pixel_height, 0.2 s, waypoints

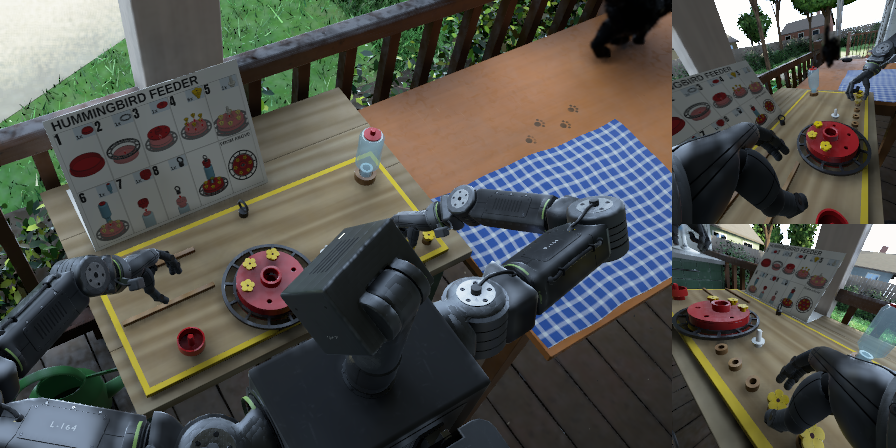R 228 1231 833, -28 89 -36, -79 0 61, 33, tips 12 17 105, 20 62 105, 5 62 105, -8 33 55, -18 32 50. L -215 1108 648, 49 87 -8, -15 0 -99, 50, tips 13 -8 104, 20 -71 105, 5 -70 105, -8 -34 55, -18 -33 50. Base. Camera 1281, 7 81 59, 100 -8 0

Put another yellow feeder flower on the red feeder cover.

R391250041500501499484t500509500i500492500m500492500r500500499l500500500 L168283173499499500499t500500500i501500499m500500500r500500500l500500500 B500500500
